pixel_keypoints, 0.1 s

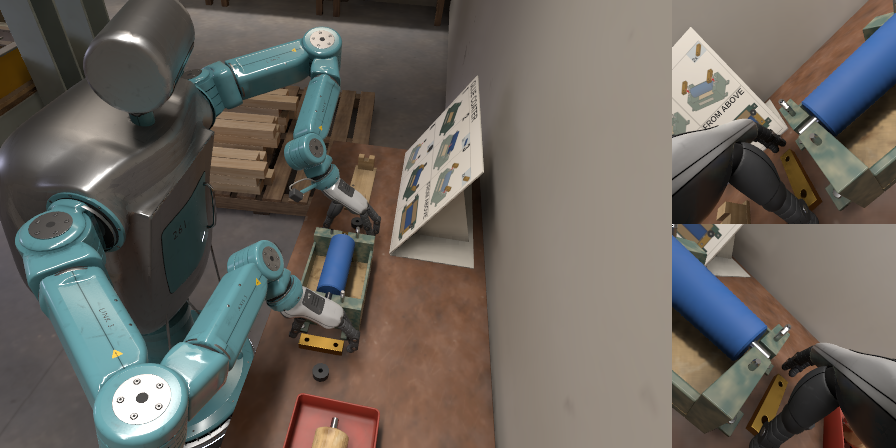R -26 214 850, -2 73 68, 98 15 -13, 96, tips 15 -8 124, 24 102 125, 7 102 125. L 30 17 1061, -2 73 68, -98 -15 12, 96, tips 15 9 124, 24 -102 125, 6 -102 125. Base. Camera 767, 2 -73 -68

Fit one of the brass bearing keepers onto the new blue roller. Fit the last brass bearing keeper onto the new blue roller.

R485609500458660500514676500t500499499i500500500m500500500 L514450500t500500499i500500500m500501500
